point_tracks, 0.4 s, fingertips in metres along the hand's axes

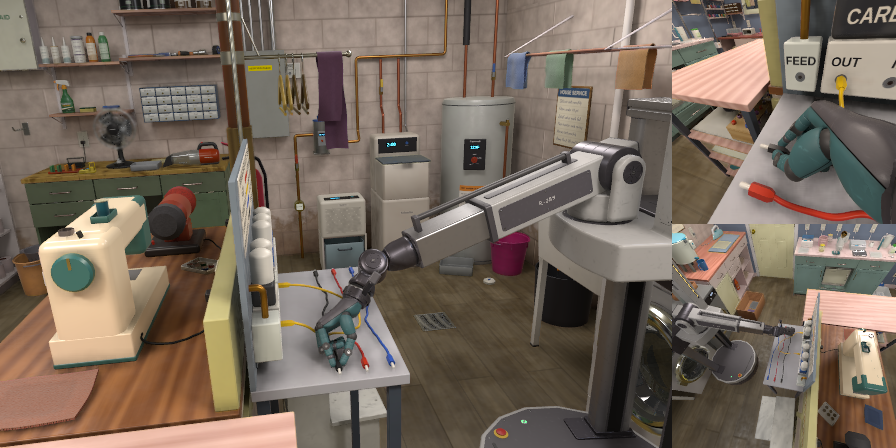R 4 287 1027, 14 91 -39, -99 11 -10, 0, tips 17 38 120, 16 59 122, 6 35 83, -9 31 75, -18 31 67. Base. Camera 591, -4 -95 -30
0: (329.2, 304.1, 1.074)
1: (341.8, 359.2, 1.028)
2: (332.4, 360.5, 1.026)
3 thumb: (0.017, 0.038, 0.120)
4 index: (0.016, 0.059, 0.122)
5 middle: (0.006, 0.035, 0.083)
6 ring: (-0.009, 0.031, 0.075)
7 little: (-0.018, 0.031, 0.067)
base: (0.000, 0.000, 0.000)

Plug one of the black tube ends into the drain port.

0: (331.4, 311.8, 1.043)
1: (344.7, 368.9, 0.997)
2: (335.0, 370.3, 0.994)
3 thumb: (0.020, 0.068, 0.105)
4 index: (0.022, 0.031, 0.109)
5 middle: (0.006, 0.033, 0.077)
6 ring: (-0.009, 0.029, 0.069)
7 little: (-0.016, 0.030, 0.060)
